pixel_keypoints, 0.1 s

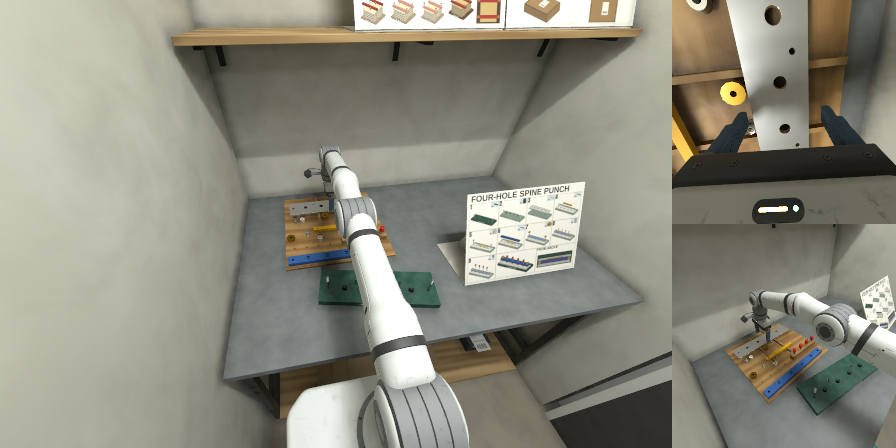R -28 -105 1060, -2 65 76, -17 -75 64, 92. Base. Camera 692, 0 -74 -67

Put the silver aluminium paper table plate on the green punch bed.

R493431503495477502491451502 B500500500
